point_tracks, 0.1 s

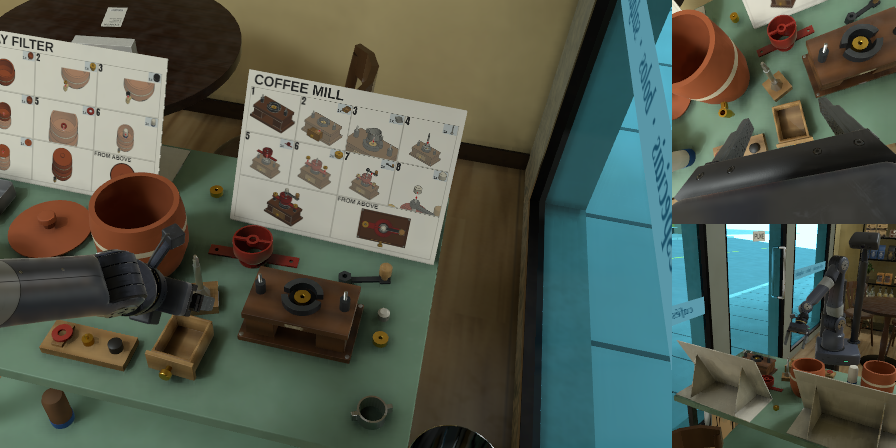R -247 110 1058, 12 17 98, 96 22 -16, 96. Base. Camera 995, 4 -70 -71
0: (144.5, 288.7, 0.940)
1: (140.4, 285.5, 1.067)
2: (210.2, 303.2, 1.049)
base: (0.000, 0.000, 0.000)

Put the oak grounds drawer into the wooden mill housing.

0: (129.8, 321.4, 0.932)
1: (128.7, 312.8, 1.059)
2: (198.3, 331.9, 1.040)
